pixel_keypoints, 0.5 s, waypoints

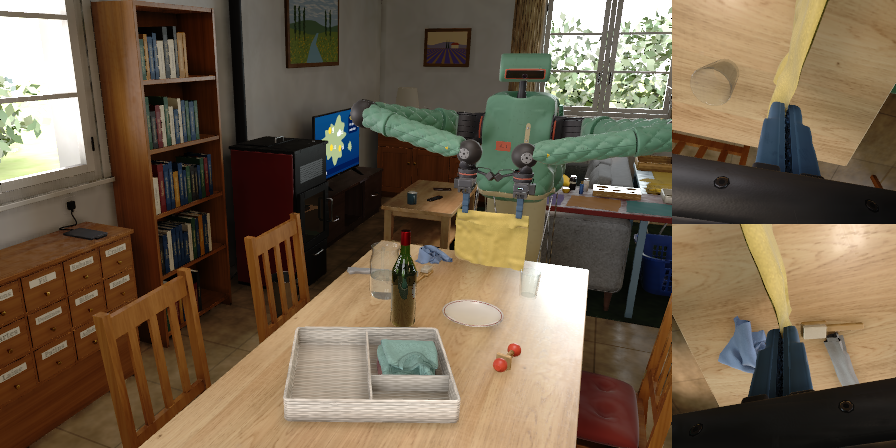R 470 -54 2033, 0 96 30, -38 28 -88, 2. L 643 -32 1966, 0 95 30, 38 -28 88, 2. Base. Camera 811, 0 -95 -30

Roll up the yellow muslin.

R630443506627490504627491509 L683450507680499504679500509 B500500500
